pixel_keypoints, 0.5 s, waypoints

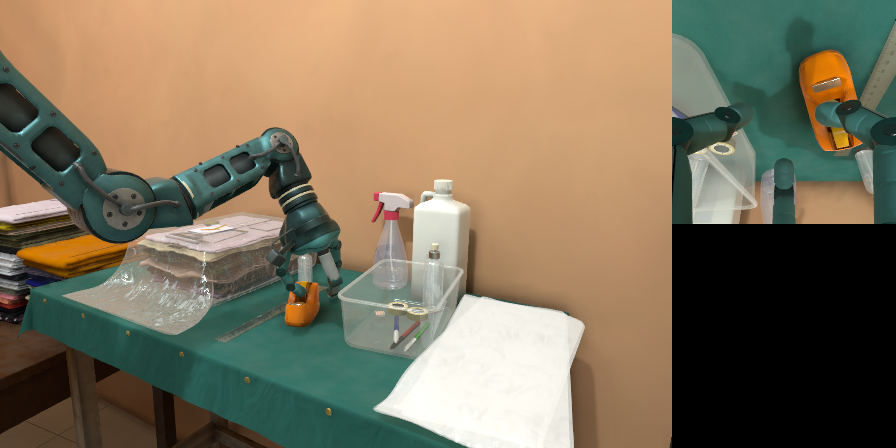R -24 107 856, 17 85 49, -49 -36 79, 58, tips 0 -38 153, 33 19 153, -32 18 152. Camera 351, 0 -98 -21

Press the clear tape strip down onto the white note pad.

R453485513484586515441570493t500494500i505503500m494503500
